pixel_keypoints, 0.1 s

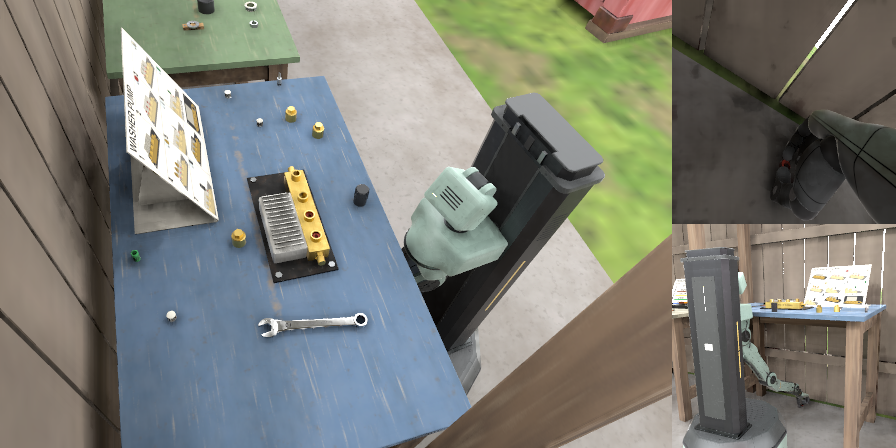R -498 597 1768, -17 59 79, -98 -1 -20, 4, tips 22 39 128, 24 70 130, 8 53 88, -14 49 78. Base. Camera 1817, 11 -59 -80

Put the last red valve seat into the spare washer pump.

R362725501366741500362742501t501508497i501492496m500500496r500500496 B500500500
